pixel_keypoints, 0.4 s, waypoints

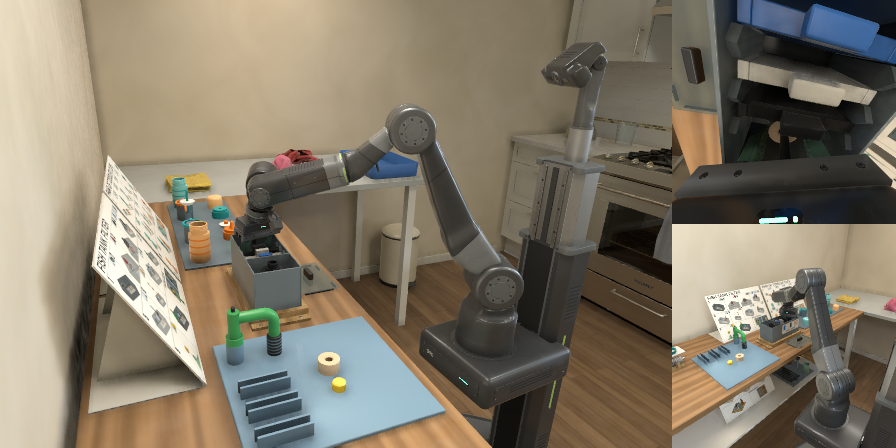R -213 87 1244, -17 87 47, -75 19 -63, 48. Base. Camera 573, 3 -94 -34

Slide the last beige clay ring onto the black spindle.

R424454471 B500500500
